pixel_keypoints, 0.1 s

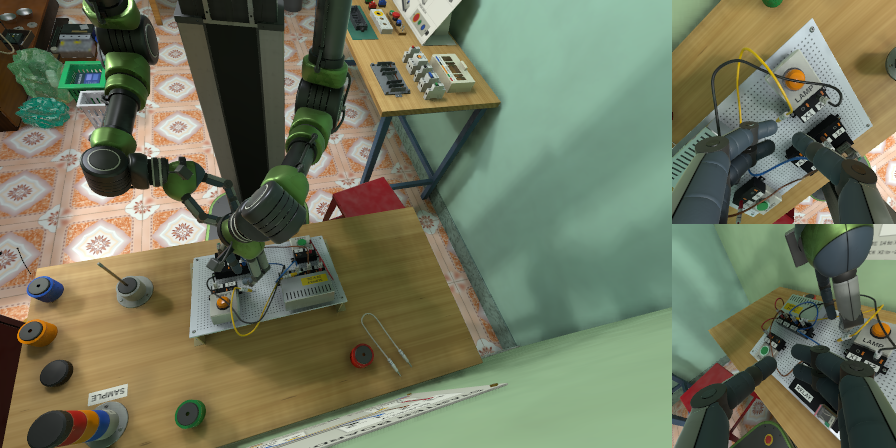R -232 -26 690, 76 58 30, -46 80 -39, 15, tips 0 -16 145, 12 16 146, -12 16 146. L -193 101 658, -17 68 72, -86 -46 23, 15, tips 0 17 145, 12 -15 146, -12 -16 146. Base. Camera 801, 13 -50 -86

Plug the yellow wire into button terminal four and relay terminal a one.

R345430500398474498391488502t500501500i500500501m500500501 L403525535401573530413585529t500499500i500500500m500500500 B500500500
